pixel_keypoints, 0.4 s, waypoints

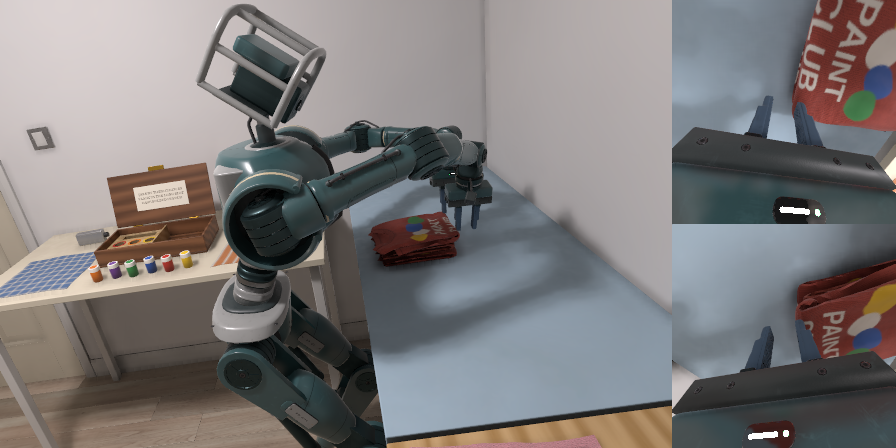R 351 1 1216, 10 83 54, -99 10 2, 31. L 342 -47 1335, 10 96 25, -99 10 2, 31. Base. Camera 1408, -15 -91 -39

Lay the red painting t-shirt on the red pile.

R632416485640474485619478485 L611393487605456487625451486 B500500500
